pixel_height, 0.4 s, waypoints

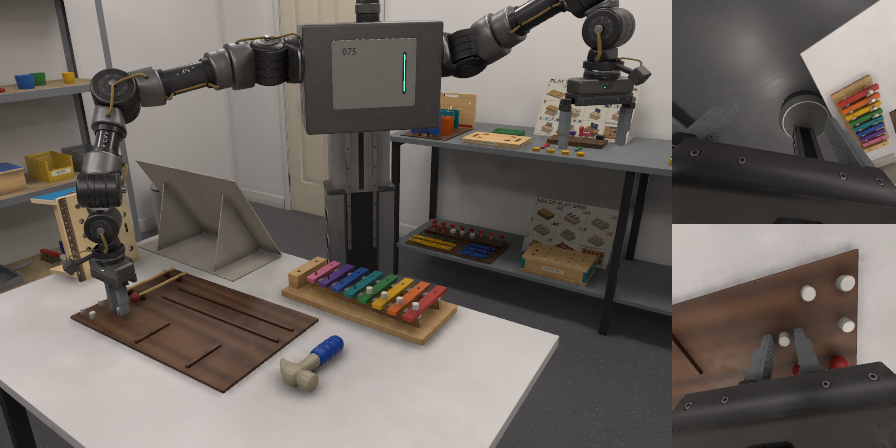R -520 620 1101, 0 100 0, -81 0 59, 27. L 498 243 1049, 0 100 0, -99 0 -14, 110. Base. Camera 643, -1 36 93, 100 3 0

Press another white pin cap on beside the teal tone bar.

R119306024500500500473 L591140401 B500500501
